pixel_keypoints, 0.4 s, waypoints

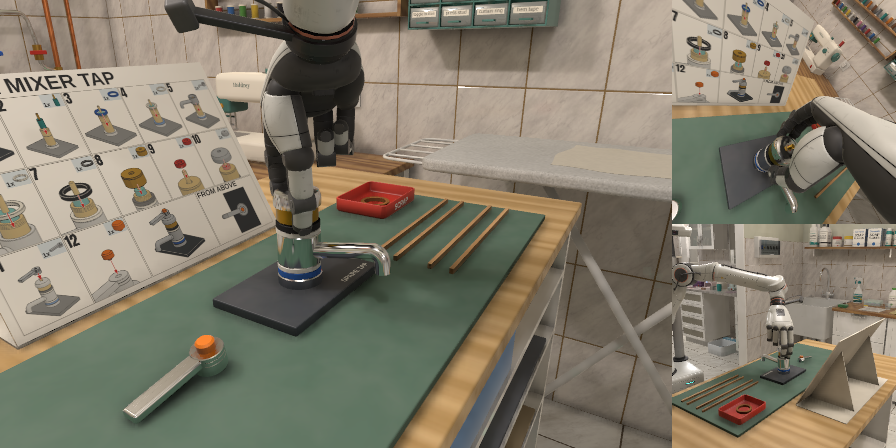R -45 -21 566, 4 94 35, -21 -34 92, 54, tips 21 29 176, 34 104 178, 9 104 178, -14 58 89, -31 56 81. Camera 296, -2 -94 -35

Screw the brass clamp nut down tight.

R455312498486480517437461482t500500500i500500500m500500500r500500504l501500503
